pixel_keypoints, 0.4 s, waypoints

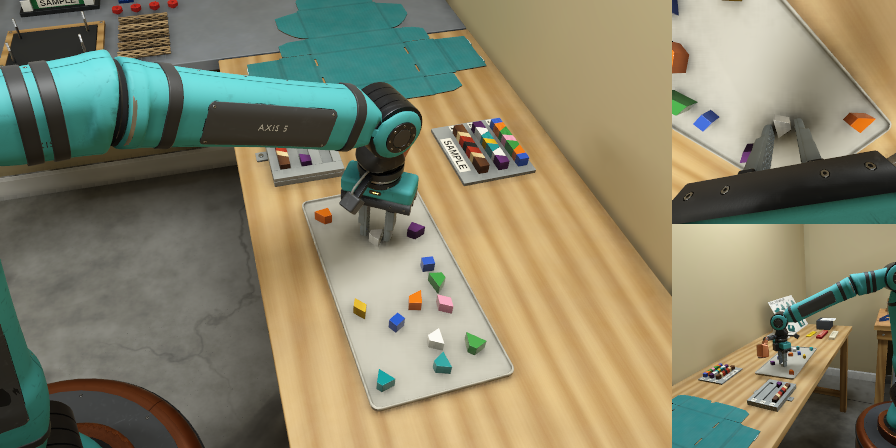R 67 10 998, 0 69 73, -94 -24 23, 29. Camera 758, 0 -69 -73

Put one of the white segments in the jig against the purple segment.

R543427500549511502529503499
